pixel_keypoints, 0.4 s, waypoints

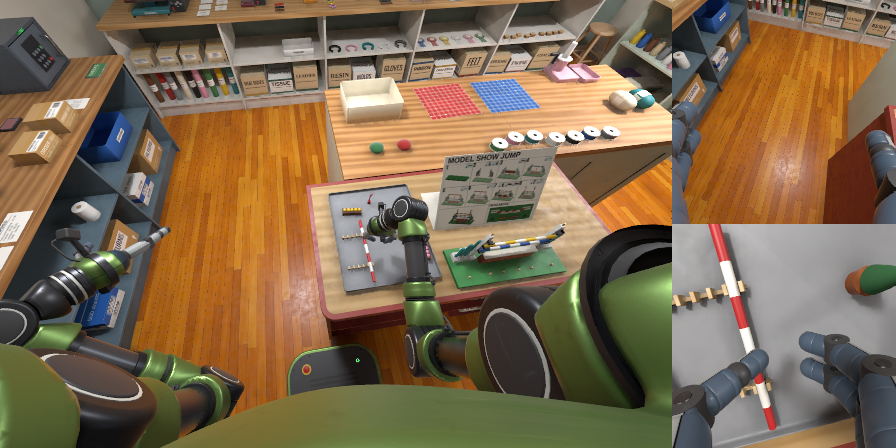R 155 52 908, 10 37 92, 99 -8 -8, 24, tips 0 -21 145, 12 20 147, -12 20 147. L -455 39 554, -27 -37 89, 94 -28 17, 126, tips 0 75 145, 12 -74 147, -12 -74 147. Base. Camera 904, 0 -51 -86

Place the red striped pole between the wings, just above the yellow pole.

R533508517524527514538523518t500499500i500500500m500500500 L261569500 B500500500
